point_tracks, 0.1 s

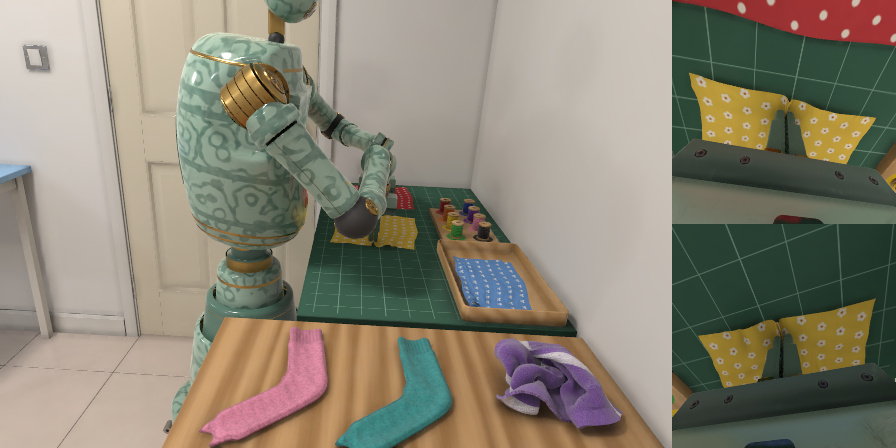R 102 34 1326, -4 93 37, -99 -8 8, 2. L 121 -32 1503, -4 93 36, 99 8 -9, 2. Base. Camera 521, 4 -93 -36
0: (375.3, 194.0, 1.281)
1: (376.3, 235.8, 1.325)
2: (368.2, 235.2, 1.326)
10: (376.6, 175.3, 1.460)
11: (377.4, 212.9, 1.503)
12: (370.4, 212.3, 1.504)
base: (0.000, 0.000, 0.000)

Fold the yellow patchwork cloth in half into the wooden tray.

0: (375.8, 185.6, 1.274)
1: (376.5, 228.1, 1.317)
2: (369.1, 227.5, 1.318)
10: (376.9, 168.2, 1.451)
11: (377.4, 206.1, 1.494)
12: (370.9, 205.6, 1.496)
